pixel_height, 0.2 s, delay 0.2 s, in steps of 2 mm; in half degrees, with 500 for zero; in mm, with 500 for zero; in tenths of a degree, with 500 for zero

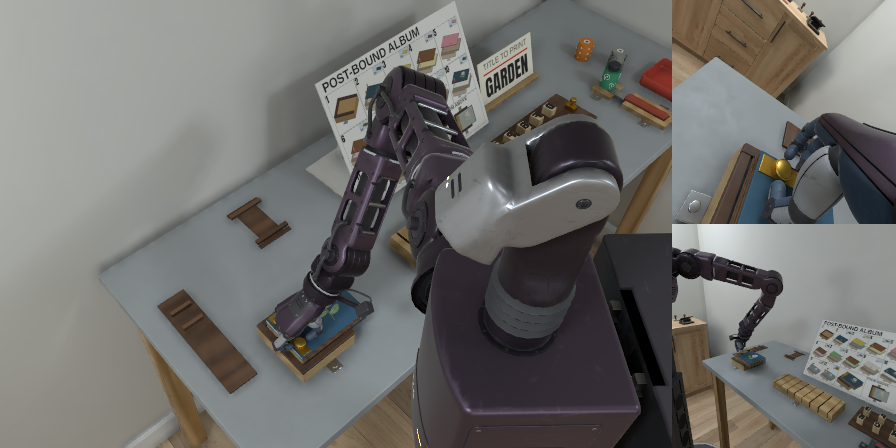R -65 1036 599, 0 100 0, -88 0 -48, 15, tips 13 20 91, 14 58 91, 6 37 58, -8 34 51, -18 33 46. Base. Camera 1895, 0 77 64, 100 0 0

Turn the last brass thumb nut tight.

R298343429500454499499t501500500i500500500m500500504r500500503l500501503 B500500500
